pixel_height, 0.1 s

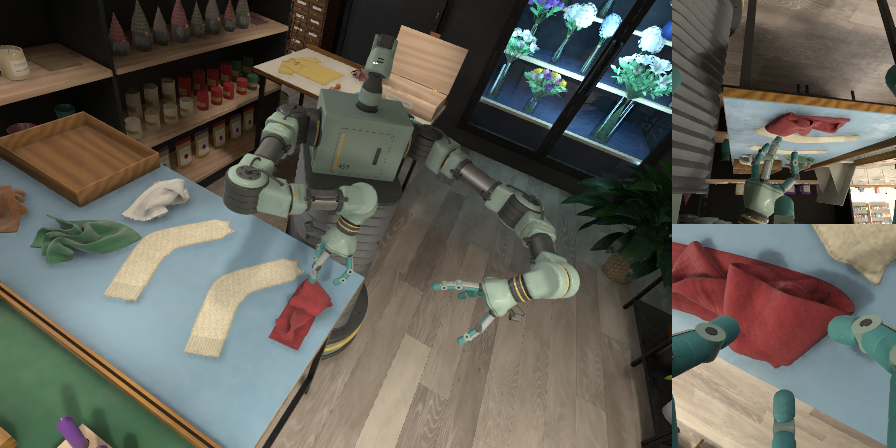R 131 773 653, -23 94 -27, 59 35 73, 70, tips 0 -43 147, 37 21 147, -37 22 147. L 462 710 554, -59 79 15, 16 30 -94, 142, tips 0 82 147, 71 -41 146, -71 -41 147. Base. Camera 857, 14 66 74, 98 -21 0

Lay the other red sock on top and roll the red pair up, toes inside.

R324273071486509512501t500500500i501500500m499500500 L454306147500500500500 B500500500
